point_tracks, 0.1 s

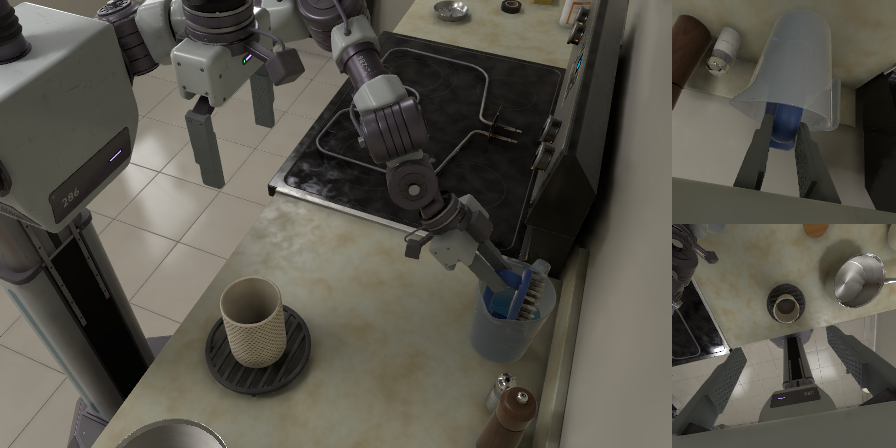R -108 -89 623, 0 68 73, -40 67 -63, 104. L 262 89 866, 68 68 28, 41 -67 62, 26. Camera 853, 0 -68 -73
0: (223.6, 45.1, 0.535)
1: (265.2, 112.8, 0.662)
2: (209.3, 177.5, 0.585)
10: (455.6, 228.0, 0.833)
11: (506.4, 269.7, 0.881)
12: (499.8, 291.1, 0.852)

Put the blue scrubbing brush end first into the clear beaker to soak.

0: (223.4, 45.3, 0.535)
1: (265.2, 112.9, 0.662)
2: (209.2, 177.7, 0.585)
10: (454.4, 231.8, 0.839)
11: (503.1, 278.6, 0.879)
12: (500.1, 288.4, 0.866)
